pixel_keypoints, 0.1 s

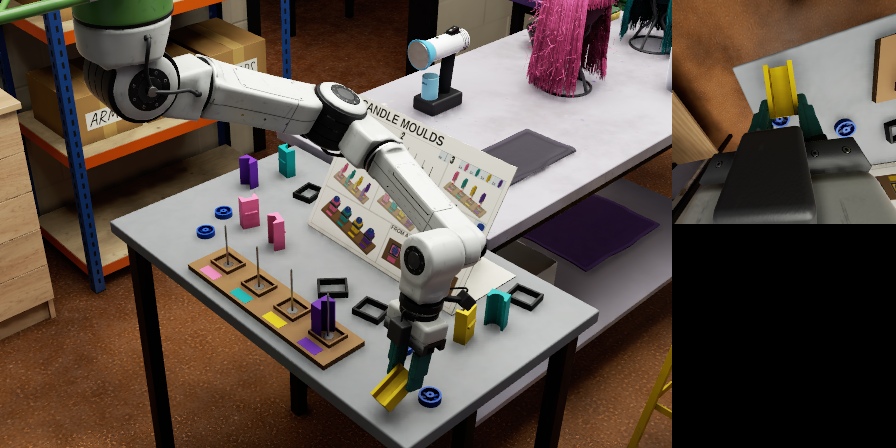R 113 246 1500, -14 88 45, -60 -44 67, 37. Base. Camera 1944, 0 -84 -54

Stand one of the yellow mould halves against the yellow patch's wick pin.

R567632488569723506561712489 B500500500
